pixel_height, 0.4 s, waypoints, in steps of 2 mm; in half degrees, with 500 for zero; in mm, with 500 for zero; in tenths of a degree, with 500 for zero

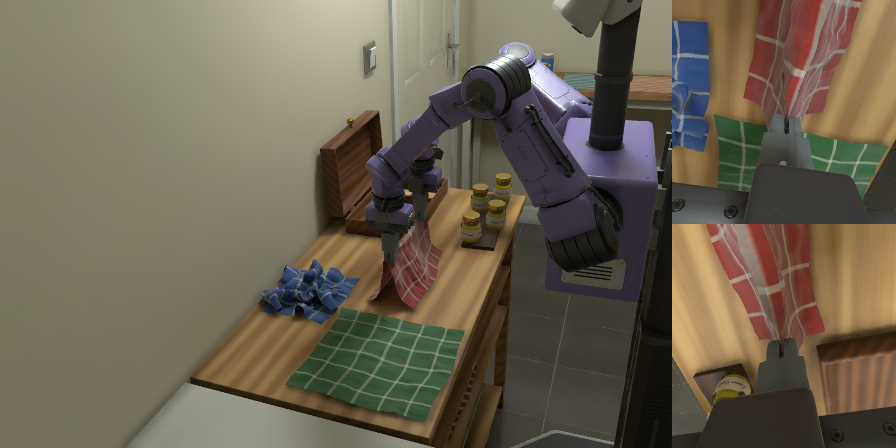R 164 722 1464, 0 100 -1, -91 0 41, 2. L 75 722 1267, 0 100 1, 91 0 -41, 2. Base. Camera 1642, -3 45 89, 100 7 0

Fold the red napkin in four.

R399204472501501500498 L366245472499500501498 B500500500
